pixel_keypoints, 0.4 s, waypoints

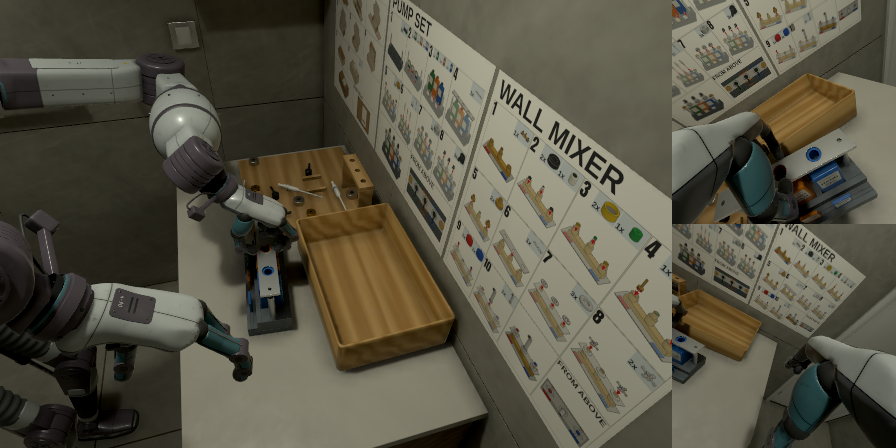R -195 178 533, -2 72 69, 99 -7 10, 119, tips 21 -14 152, 30 130 154, 6 130 154. L -153 59 931, -3 76 65, -98 11 -17, 19, tips 24 -30 134, 26 -83 136, 9 -56 79. Camera 1711, 2 -72 -69

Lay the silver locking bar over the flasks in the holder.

R320625500t500500500i500500500m500500500 L426481508425544509436543506t500494497i501508497m500500501
